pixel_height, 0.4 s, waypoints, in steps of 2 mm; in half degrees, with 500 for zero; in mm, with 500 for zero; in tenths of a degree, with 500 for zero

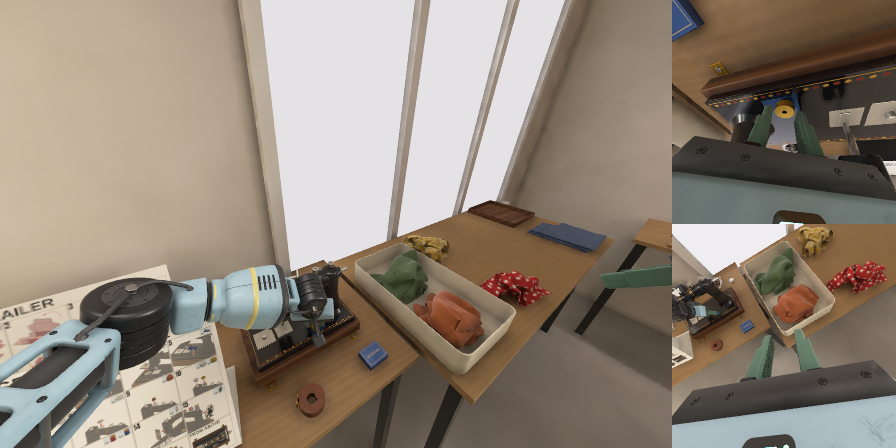R 415 214 251, -16 73 66, 97 1 23, 30. L -63 571 470, -1 93 38, -100 1 -5, 31. Base. Camera 1463, 0 45 89, 100 0 0

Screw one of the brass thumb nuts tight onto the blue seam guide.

R625277625501500500500 L314321446500405500500 B500500500
